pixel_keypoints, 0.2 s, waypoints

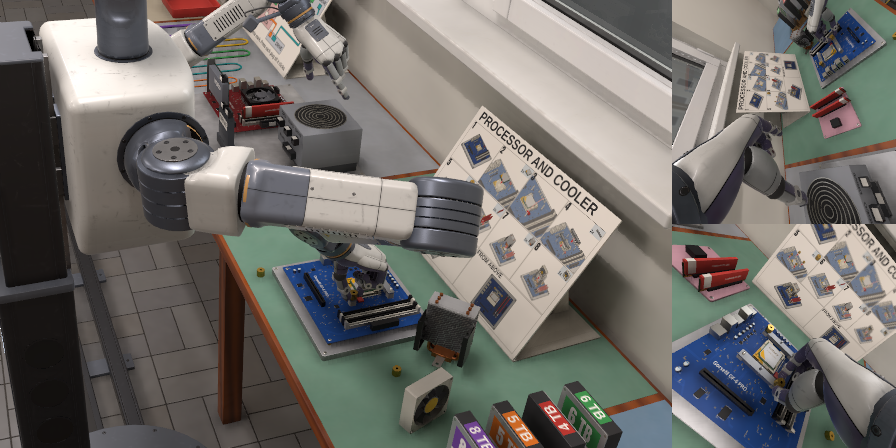R 32 119 1537, -8 83 56, 84 -25 49, 4, tips 15 33 124, 16 59 126, 6 43 73, -10 40 65, -21 39 59. L -18 -287 1785, 17 66 73, -68 -46 57, 65, tips 15 7 124, 15 -101 125, 6 -44 74, -10 -40 66, -21 -39 60. Camera 1008, 8 -82 -56

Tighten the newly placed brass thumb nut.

R524516500512599503522599497t500508498i501493498m500500496r500500496l501501496 L480219500478280499503301501t500500500m500500499r500500500l500500500
